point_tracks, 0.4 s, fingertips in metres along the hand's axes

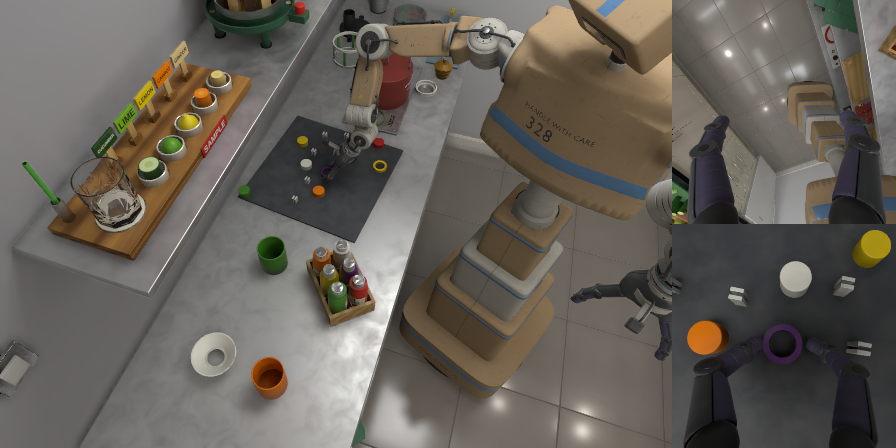R -25 -180 1618, -47 37 80, 28 -80 53, 51, tips 0 -33 146, 0 34 146. L 479 171 811, 1 56 83, -72 -56 40, 126, tips 0 75 146, 0 -74 147. Base. Camera 1260, -1 -56 -83
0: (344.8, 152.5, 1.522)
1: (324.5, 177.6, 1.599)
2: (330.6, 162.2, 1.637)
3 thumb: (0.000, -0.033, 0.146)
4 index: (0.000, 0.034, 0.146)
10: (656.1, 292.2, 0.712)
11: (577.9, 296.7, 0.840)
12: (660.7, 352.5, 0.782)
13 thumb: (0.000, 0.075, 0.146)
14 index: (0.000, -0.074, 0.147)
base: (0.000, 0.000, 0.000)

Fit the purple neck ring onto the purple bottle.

0: (344.7, 152.6, 1.522)
1: (325.3, 175.6, 1.605)
2: (329.7, 164.6, 1.632)
3 thumb: (0.000, -0.027, 0.146)
4 index: (0.000, 0.032, 0.146)
10: (656.0, 292.5, 0.712)
11: (577.8, 296.8, 0.840)
12: (660.6, 352.7, 0.782)
